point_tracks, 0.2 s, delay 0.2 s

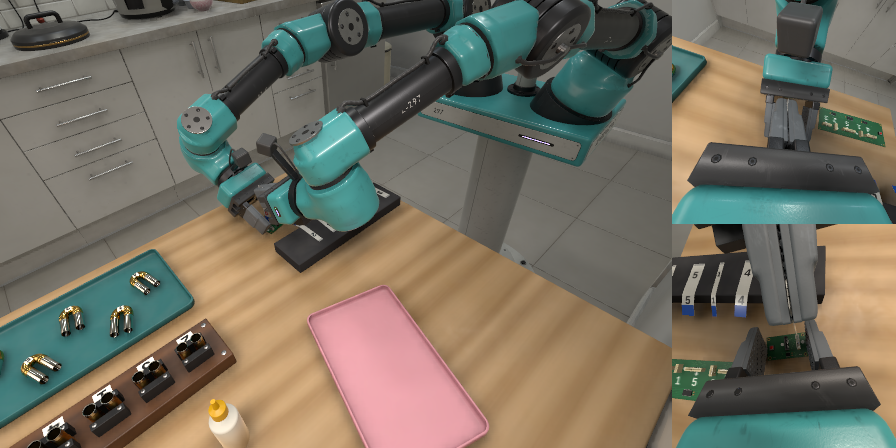R -121 -14 715, 71 70 -4, -59 56 -58, 49. L -125 -49 660, -73 -5 68, 59 -55 59, 0. Camera 476, -6 -75 -66
0: (228.8, 172.2, 0.719)
1: (284.1, 206.1, 0.735)
2: (259.6, 225.7, 0.695)
10: (310.9, 195.0, 0.578)
11: (268.6, 192.6, 0.666)
12: (260.8, 198.3, 0.654)

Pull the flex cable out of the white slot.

0: (228.8, 172.2, 0.719)
1: (287.6, 203.3, 0.741)
2: (255.7, 228.8, 0.689)
10: (327.1, 186.2, 0.547)
11: (280.9, 190.7, 0.636)
12: (272.6, 195.4, 0.623)
